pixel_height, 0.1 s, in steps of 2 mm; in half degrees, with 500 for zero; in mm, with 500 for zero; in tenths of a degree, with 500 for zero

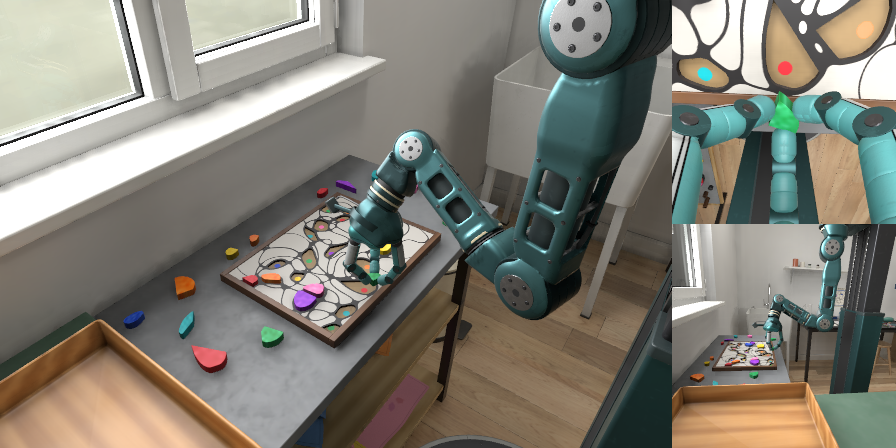R 65 602 683, 1 100 0, 90 -1 43, 16, tips 0 -16 152, 14 8 152, -14 8 151. Base. Camera 1447, 0 58 81, 100 1 0

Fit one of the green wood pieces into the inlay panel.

R355289422499483501485t500502499i498499499m502499499 B500500500
